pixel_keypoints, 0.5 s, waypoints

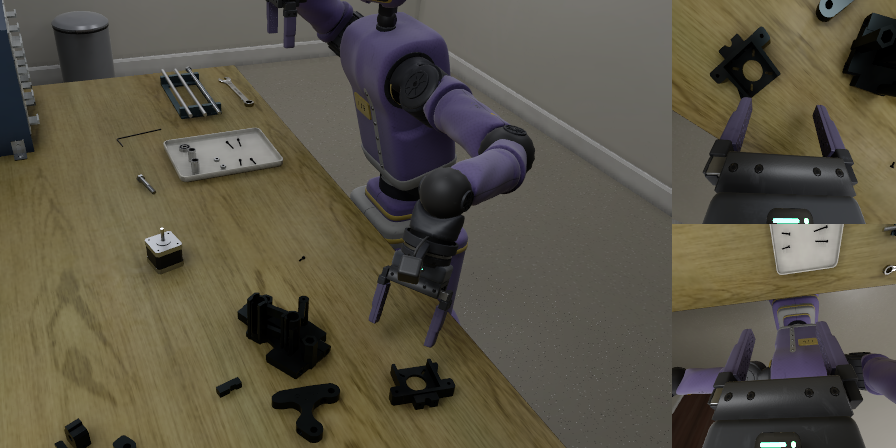R -95 -329 1108, -6 82 57, -43 -54 73, 68. L 87 130 829, -27 94 20, -86 -33 38, 68. Camera 621, 6 -82 -57

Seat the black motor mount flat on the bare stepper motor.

R445122500454227500435202500 L579528485539669448608671496
